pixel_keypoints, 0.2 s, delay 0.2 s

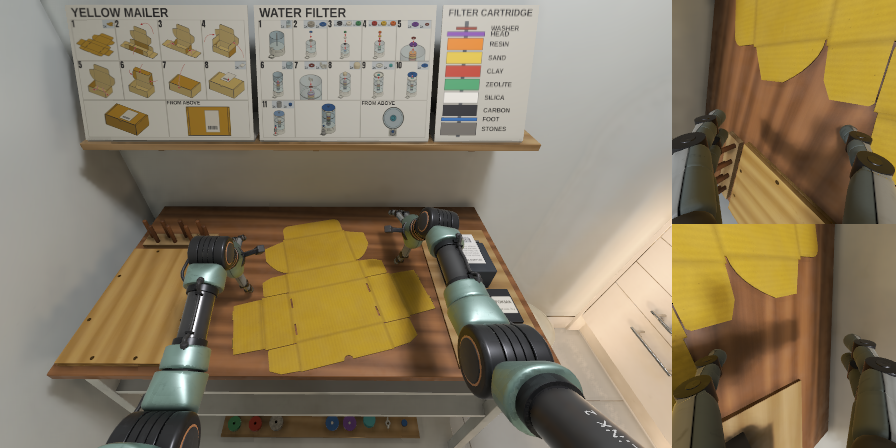R 182 37 899, -20 16 97, -2 -99 16, 126, tips 0 -74 146, 12 73 147, -12 73 147. L -254 109 824, -3 22 98, 27 94 -20, 126, tips 0 72 146, 12 -72 147, -12 -72 147. Base. Head 0 41. Camera 1563, 0 -75 -66

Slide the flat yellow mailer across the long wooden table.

R578509500t500499500i500500500m500500500 L394550501t500501499i500499500m500499500 B500500500
